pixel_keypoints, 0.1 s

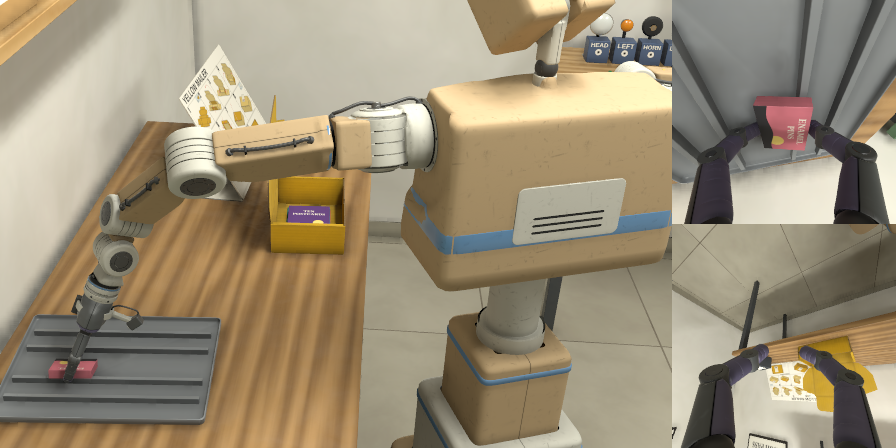R 431 -126 1975, -55 47 69, -58 38 -72, 36, tips 0 -26 146, 0 26 147. L -475 256 1603, -39 88 27, 7 32 -94, 50, tips 0 33 146, 0 -33 146. Base. Camera 1048, 3 -87 -49

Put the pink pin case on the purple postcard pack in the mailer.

R730371500696407501685422499t500500500i500500500 L259614493234710499241688490t500489498i500517497 B500500500
